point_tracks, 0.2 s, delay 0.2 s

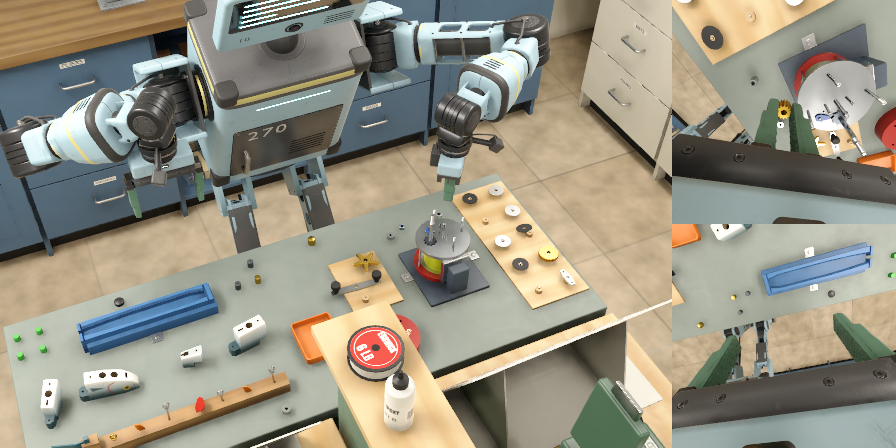R -316 -43 1649, 1 71 71, -93 27 -26, 110. L 241 -68 1858, 1 70 71, -25 69 -68, 14. Base. Camera 1424, -2 -70 -71
0: (158.4, 151.8, 1.565)
1: (201.1, 191.5, 1.667)
2: (133.9, 209.7, 1.632)
10: (453.1, 147.9, 1.772)
11: (447.0, 196.3, 1.846)
12: (449.6, 185.4, 1.870)
base: (0.000, 0.000, 0.000)

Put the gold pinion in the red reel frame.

0: (158.3, 151.9, 1.565)
1: (201.1, 191.5, 1.667)
2: (133.9, 209.7, 1.632)
10: (450.1, 165.0, 1.713)
11: (443.5, 211.9, 1.792)
12: (447.8, 206.0, 1.804)
